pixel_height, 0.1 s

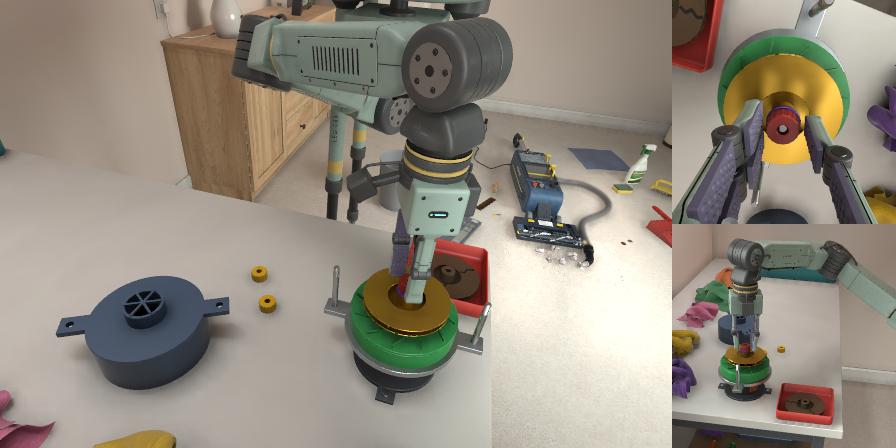R 106 333 351, 0 100 0, 1 0 -100, 34. Base. Camera 489, 3 59 80, 100 -4 0

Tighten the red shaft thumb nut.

R411275155500437500500 B500500500
